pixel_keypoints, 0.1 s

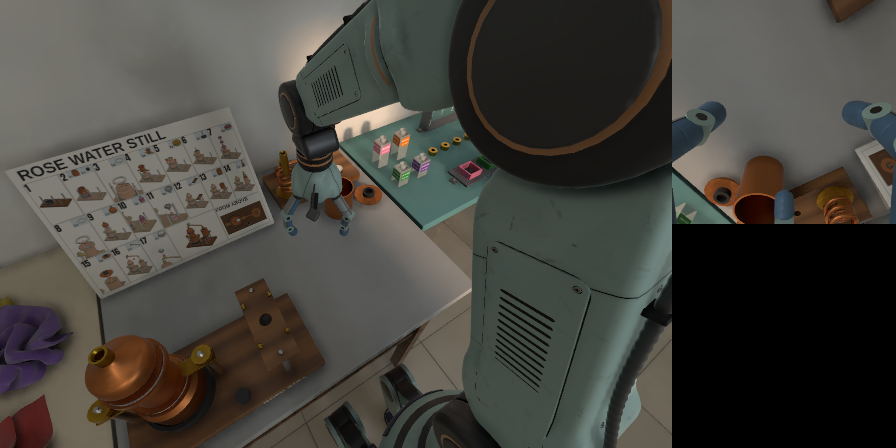R -35 -11 618, 0 63 78, -86 -40 32, 100, tips 0 -58 147, 51 29 147, -50 29 146. Base. Camera 627, 0 -63 -78

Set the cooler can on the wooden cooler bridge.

R487403567515481564464454552t500500500i500500500m499500500 B500500500
